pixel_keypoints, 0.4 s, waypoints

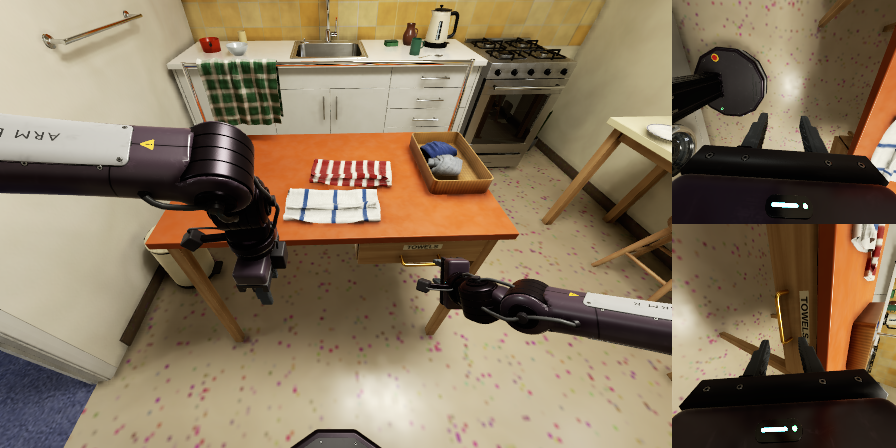R 272 127 699, 1 -8 100, 0 -100 -8, 40. L -126 117 498, 0 69 72, 0 -72 69, 45. Base. Head 0 46. Camera 1411, 0 -69 -72

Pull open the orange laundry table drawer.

R609594605591583589593553581 L419531501436568501430614501 B500500500
